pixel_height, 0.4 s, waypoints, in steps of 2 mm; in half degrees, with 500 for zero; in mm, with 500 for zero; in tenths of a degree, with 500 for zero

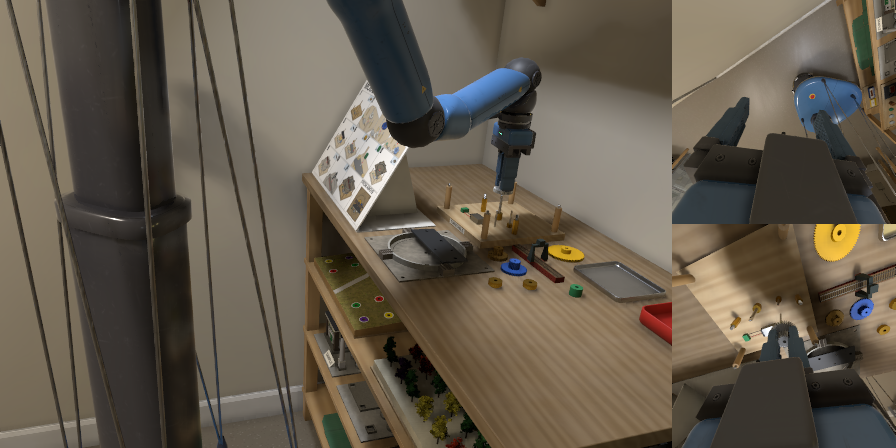R 380 384 1168, 1 100 -1, 12 -1 -99, 16. L -479 394 1319, 0 100 0, 92 0 -40, 94. Base. Camera 1367, 1 39 92, 100 -4 0

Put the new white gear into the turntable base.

R498196474501501500484 L129152487 B500500500
